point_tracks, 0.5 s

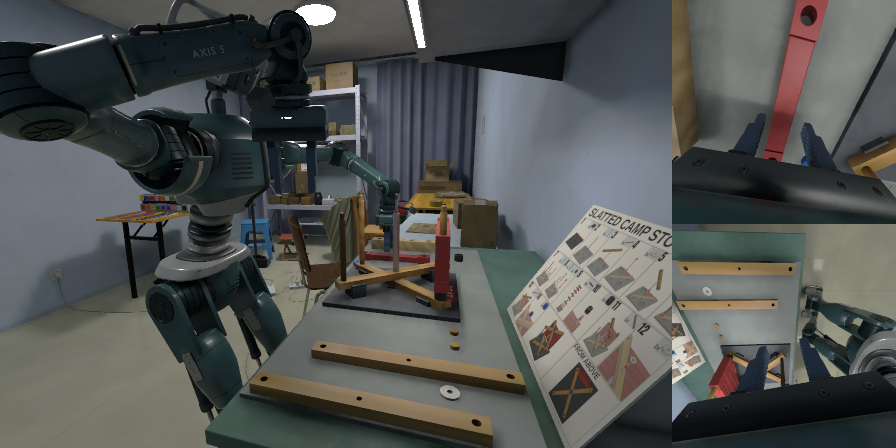R -66 -63 529, 3 92 38, -100 0 8, 43. L 189 81 1167, 2 98 19, -31 19 -93, 50. Base. Camera 375, -3 -98 -19
0: (288.5, 106.1, 0.483)
1: (313.7, 184.1, 0.526)
2: (275.6, 184.3, 0.531)
10: (387.7, 212.6, 1.144)
11: (385.9, 248.1, 1.135)
12: (389.0, 243.1, 1.200)
base: (0.000, 0.000, 0.000)

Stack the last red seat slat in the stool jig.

0: (288.4, 106.2, 0.483)
1: (313.7, 184.1, 0.526)
2: (275.5, 184.4, 0.531)
10: (387.5, 214.1, 1.148)
11: (385.7, 249.5, 1.138)
12: (388.7, 244.5, 1.203)
